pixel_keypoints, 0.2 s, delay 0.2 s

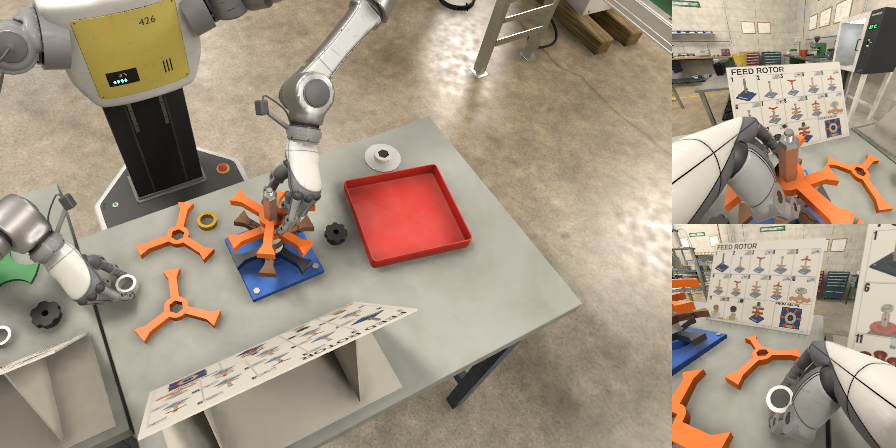R -420 122 1067, 42 27 86, 46 75 -47, 22, tips 14 23 134, 16 73 135, 7 49 68, -11 47 60. L -118 -18 1014, -53 66 53, -46 -75 47, 38, tips 12 -14 134, 16 -88 136, 7 -47 80, -11 -43 71. Base. Camera 997, 6 -56 -83

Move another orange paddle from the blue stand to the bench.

R240573500289582497293598503t501523494i503478493m500500500r500500500 L470417500432469499443499502t500500500m500500500r500500500 B500500500
